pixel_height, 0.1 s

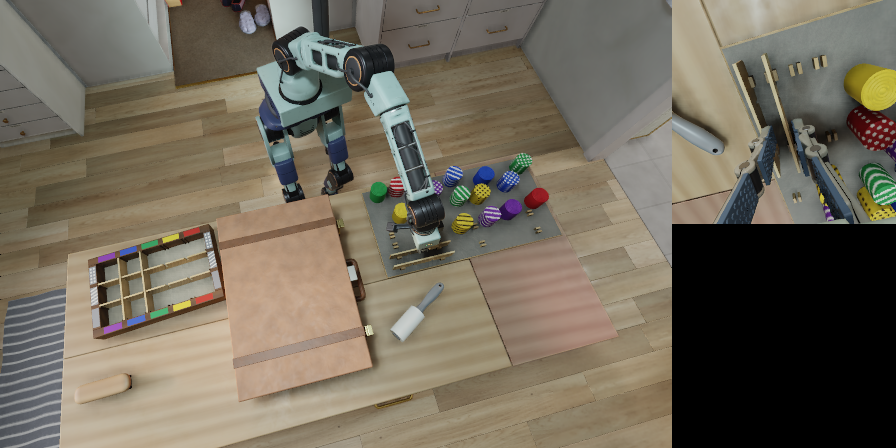R 251 1009 343, 17 98 5, -24 -1 97, 24. Base. Camera 1116, -1 93 37, 100 1 0

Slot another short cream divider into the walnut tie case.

R422243099499499500500 B500500500
